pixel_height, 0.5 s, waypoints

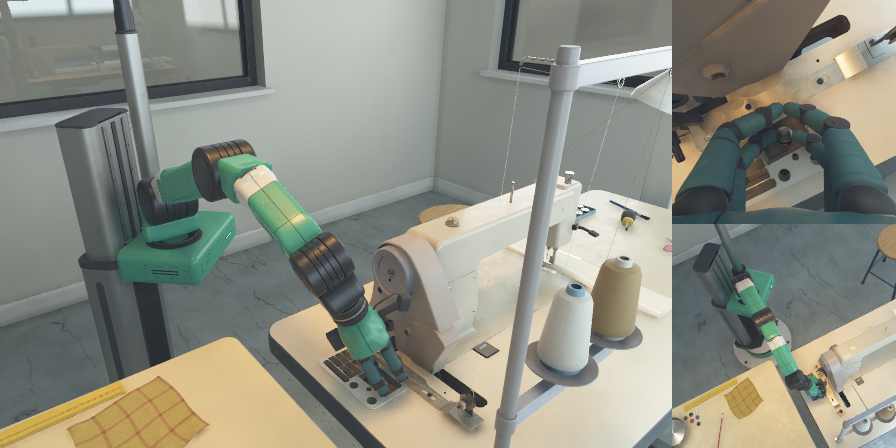R 83 590 673, 43 90 9, 20 0 -98, 0, tips 18 -7 146, 18 7 146, -18 16 146, -18 -16 146. Camera 601, 0 42 91, 100 1 0

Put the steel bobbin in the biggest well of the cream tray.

R389374011500500500523t500488500i500513500m500503500r500497500
